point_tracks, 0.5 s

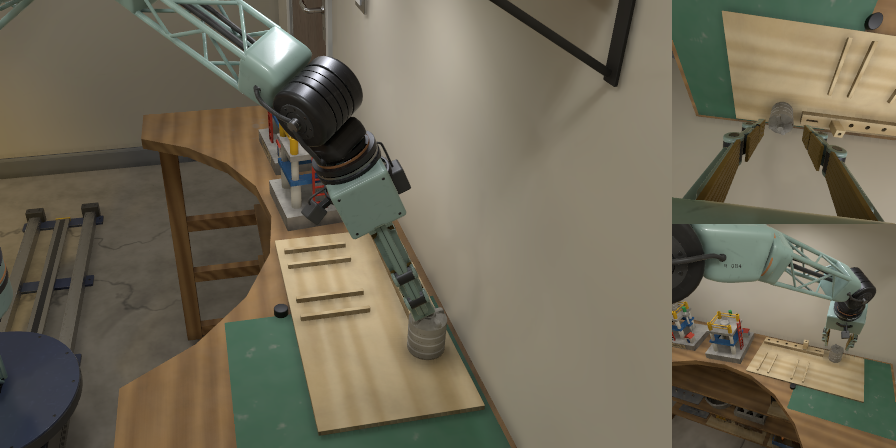R 113 95 1063, 40 73 55, -19 -53 83, 75. Camera 772, -1 -85 -53
0: (381.1, 227.8, 0.997)
1: (419.1, 305.2, 1.024)
2: (401.7, 267.4, 1.103)

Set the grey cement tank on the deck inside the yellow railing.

0: (384.2, 236.3, 1.000)
1: (423.5, 313.0, 1.025)
2: (405.9, 275.3, 1.104)
